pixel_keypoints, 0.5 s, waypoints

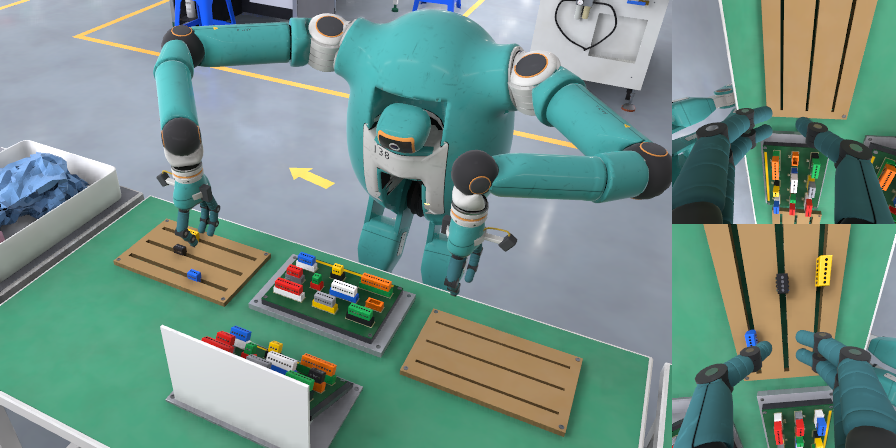R -287 21 1317, 1 79 62, 45 -56 70, 26, tips 0 -22 145, 12 21 147, -12 21 147. L 222 102 1128, 2 78 63, -48 56 -67, 25, tips 0 22 145, 12 -21 146, -12 -21 147. Base. Camera 880, 2 -81 -58

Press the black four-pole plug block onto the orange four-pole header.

R332448534334526531349505533t500500500i500500500m500500500 L629507500617594502625574499t500500500i500500500m500500500
